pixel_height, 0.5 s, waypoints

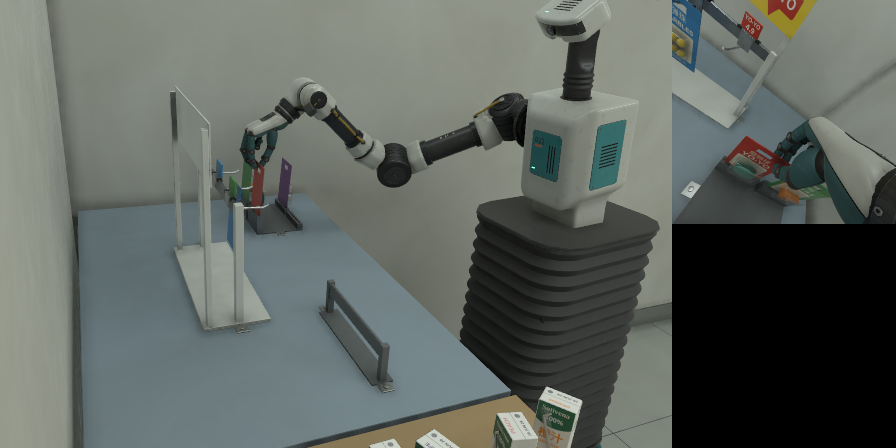R -183 435 1477, -14 99 -6, -91 -16 -38, 5, tips 15 35 125, 24 55 126, 6 56 125, -10 40 66, -21 39 59. Base. Camera 606, 2 37 93, 100 -6 0

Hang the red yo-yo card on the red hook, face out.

R256163168500500500495t501514496i498491497m500494498r500500500l500500499 B500500500
